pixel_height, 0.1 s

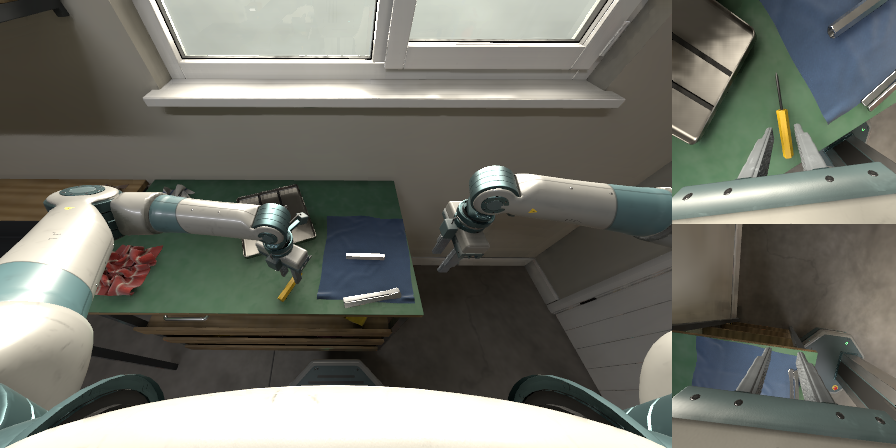R 287 547 301, 0 100 0, -1 0 -100, 46. L -137 636 295, 0 100 1, 88 0 -47, 38. Base. Head 0 52. Camera 689, 0 79 61, 100 0 0

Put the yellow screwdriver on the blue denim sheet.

R440258142 B500500500 E501500
